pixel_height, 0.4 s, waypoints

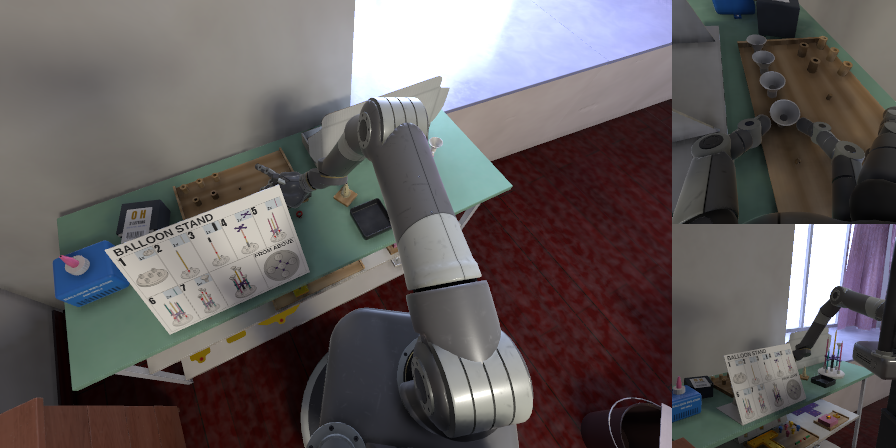R -239 899 576, -83 56 -5, -10 -7 99, 35, tips 0 -30 176, 30 125 157, 0 28 178, -30 125 157. Camera 938, 0 87 49, 100 0 0

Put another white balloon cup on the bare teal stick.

R258204035500500500483t500508500i500500500m500490500r500500500
